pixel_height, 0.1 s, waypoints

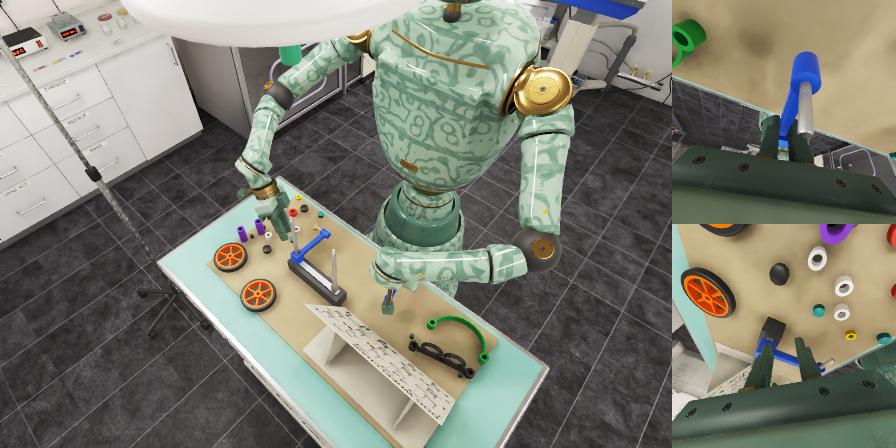R -158 860 654, 31 88 -37, 18 33 93, 31. L 149 892 526, 24 88 41, -87 0 49, 13. Base. Camera 958, -2 78 62, 100 2 0

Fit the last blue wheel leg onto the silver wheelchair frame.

R287227091500485534500 L394272086500465503487 B500500499
